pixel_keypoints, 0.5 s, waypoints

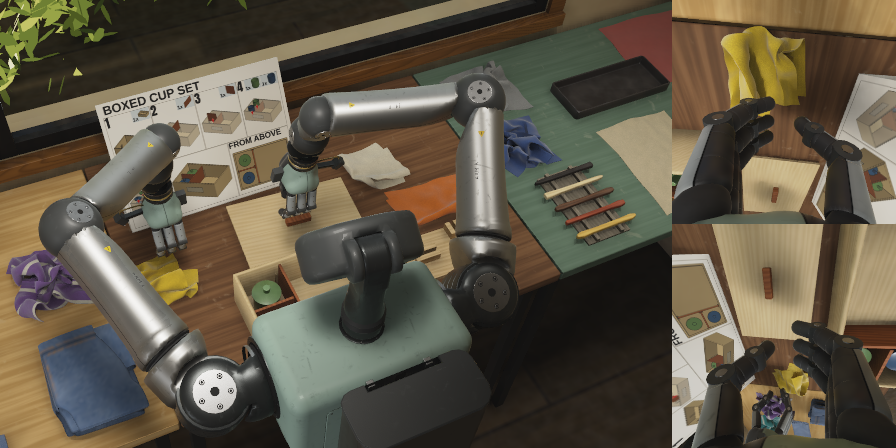R -98 -50 1797, -21 51 84, 40 82 -40, 20, tips 0 -20 145, 23 18 147, 0 18 147, -23 18 146. L -360 33 1814, -4 63 77, -43 -71 56, 23, tips 0 21 145, 23 -19 146, 0 -19 147, -23 -19 147. Base. Camera 1554, 5 -62 -78

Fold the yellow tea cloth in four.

R463415500450454499455473501t500500500i500500500m500501500r500500500 L330501534332541533340564531t500503500i500496500m500496500r500497500 B500500500
